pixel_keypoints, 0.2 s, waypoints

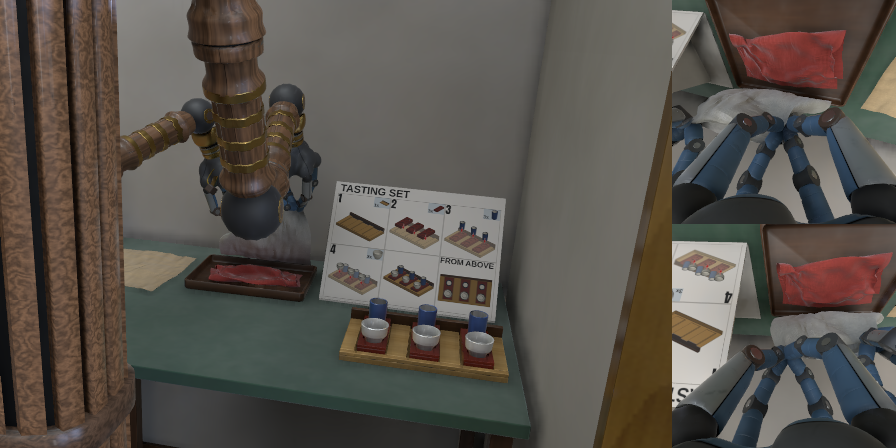R -96 -48 1598, 5 81 59, -58 -45 68, 0, tips 0 -4 177, 13 -1 169, 4 16 175, -11 6 178. L -241 -30 1635, 29 79 54, -72 55 -42, 9, tips 0 19 175, 14 0 177, 4 -9 173, -4 4 181. Base. Camera 617, 6 -96 -28

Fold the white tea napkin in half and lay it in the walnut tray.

R454418487460485483456482480t500525481i486501491m496469478r538494469 L385433486399498482405492481t500482488i466500475m496526480r545496465 B500500500
